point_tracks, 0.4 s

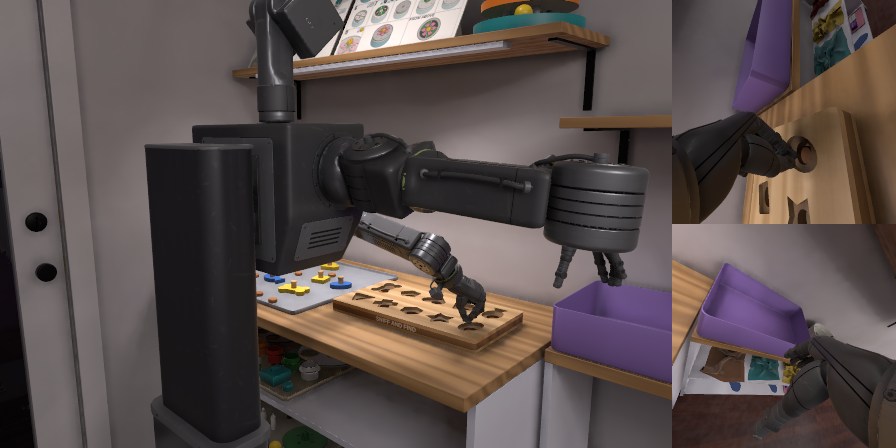R 430 98 914, 1 98 18, 97 -5 23, 81, tips 13 -10 103, 18 89 104, 3 90 105, -11 90 102, -24 88 86. L 302 214 1203, 3 83 56, -100 0 5, 0, tips 12 -35 104, 19 -41 105, 5 -43 105, -8 -34 51, -18 -33 47. Base. Camera 480, -1 -98 -18
0: (587.8, 211.4, 0.892)
1: (556.9, 281.7, 0.902)
2: (606.7, 277.5, 0.926)
3: (0.013, -0.010, 0.103)
4: (0.018, 0.089, 0.104)
5: (0.003, 0.090, 0.105)
6: (-0.011, 0.090, 0.102)
7: (-0.024, 0.088, 0.086)
10: (473.0, 276.4, 1.136)
11: (462.4, 316.7, 1.204)
12: (471.3, 316.8, 1.203)
13: (0.012, -0.035, 0.104)
14: (0.019, -0.041, 0.105)
15: (0.005, -0.043, 0.105)
16: (-0.008, -0.034, 0.051)
17: (-0.018, -0.033, 0.047)
base: (0.000, 0.000, 0.000)

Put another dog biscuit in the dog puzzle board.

0: (587.6, 211.4, 0.893)
1: (556.8, 281.7, 0.903)
2: (606.6, 277.4, 0.926)
10: (473.1, 284.7, 1.138)
11: (462.5, 324.4, 1.207)
12: (471.3, 324.5, 1.206)
13: (0.013, -0.039, 0.103)
14: (0.019, -0.040, 0.105)
15: (0.005, -0.041, 0.105)
17: (-0.018, -0.034, 0.047)
